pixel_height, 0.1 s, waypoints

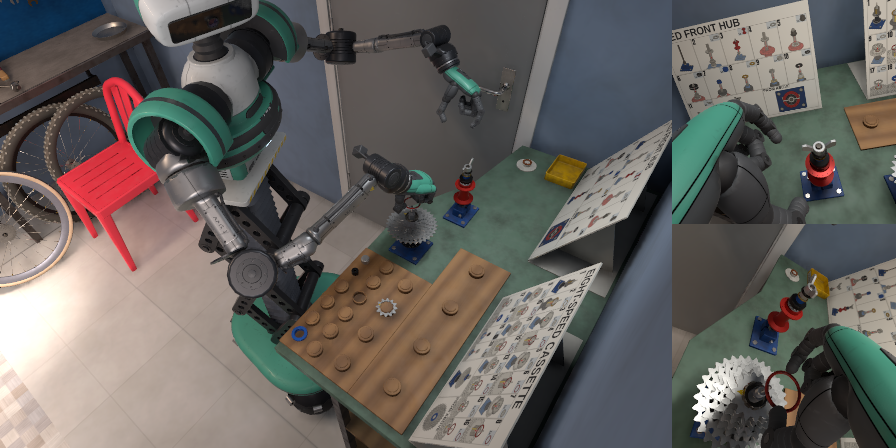R 104 811 782, 0 100 5, 81 -3 59, 23, tips 17 21 107, 17 72 108, 6 45 64, -10 41 57, -22 41 52. L 243 724 978, -19 90 -38, -89 1 46, 40, tips 15 -9 117, 15 -85 118, 6 -43 75, -9 -40 66, -21 -39 60. Base. Camera 995, -8 74 67, 99 10 0

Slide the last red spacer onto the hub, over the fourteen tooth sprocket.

R411209151501499499485t500503499i501495498m500500500r500500500l501499501 L457122272500500500499t500499500i500500500m500500500r500500499l500500500 B500500500
